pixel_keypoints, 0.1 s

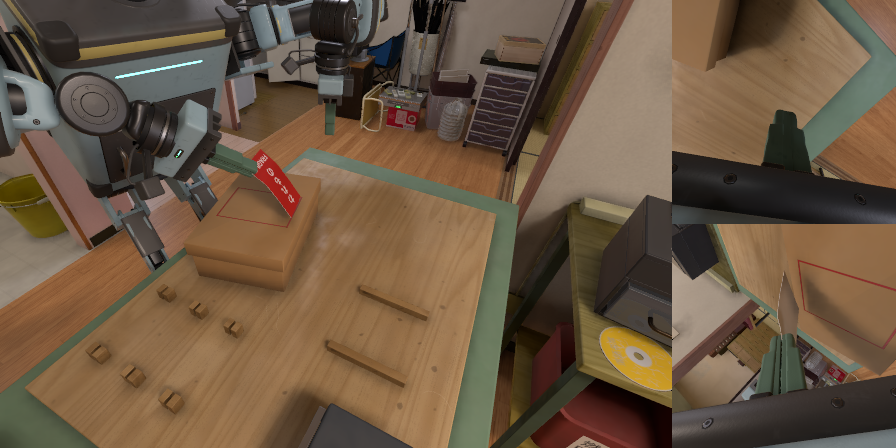R -141 -90 534, 71 24 66, -68 47 56, 0. L -14 -212 742, -4 76 65, 3 -65 76, 0. Base. Camera 477, 4 -77 -64

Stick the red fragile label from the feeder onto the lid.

R335373511415411510408422510 L495272500493353503493361496 B500500500
